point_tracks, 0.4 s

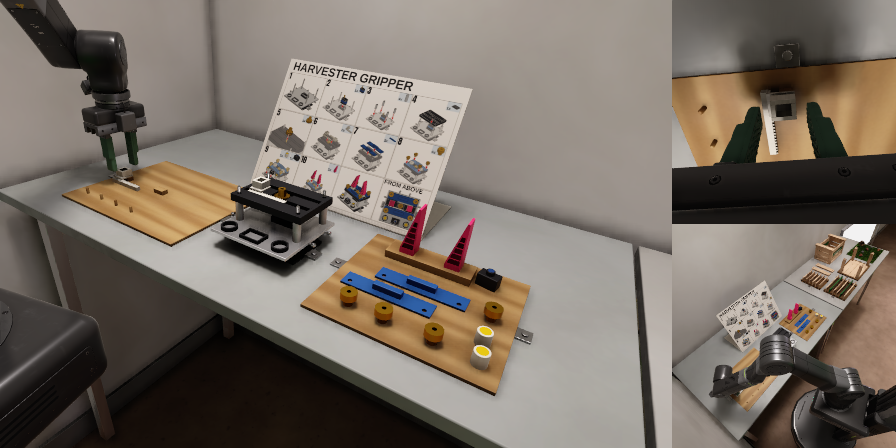R -463 -135 928, -8 88 47, 51 -37 77, 40. Base. Camera 399, 7 -88 -47
0: (112.4, 105.2, 0.871)
1: (109.0, 164.7, 0.904)
2: (134.0, 157.4, 0.951)
base: (0.000, 0.000, 0.000)

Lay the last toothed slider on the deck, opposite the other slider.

0: (113.0, 112.9, 0.879)
1: (110.0, 171.7, 0.912)
2: (134.8, 164.0, 0.959)
